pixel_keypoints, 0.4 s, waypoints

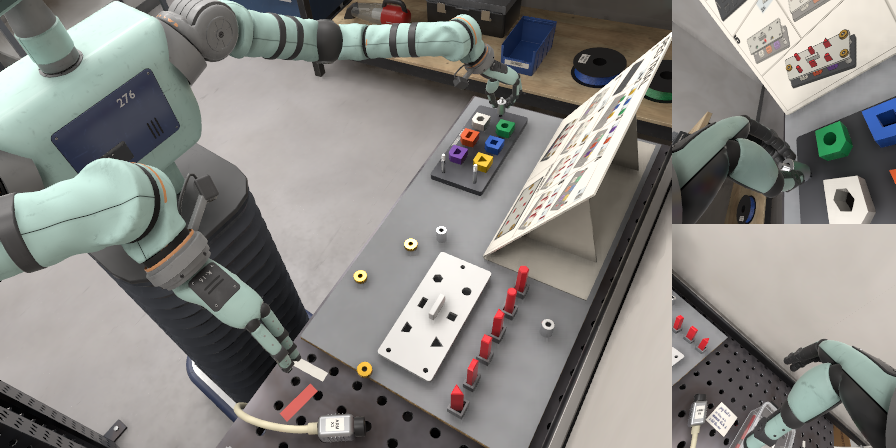R -85 121 568, 17 61 77, 75 43 -51, 81, tips 13 -10 103, 18 89 104, 3 89 105. L 376 -274 1160, 19 56 81, -98 5 19, 13, tips 14 -26 104, 18 -51 105, 4 -52 105. Base. Camera 866, -18 -61 -78

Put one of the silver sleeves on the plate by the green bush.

R386575500 L667263509659326508668325510t501488496i500506498m500504498 B500500500
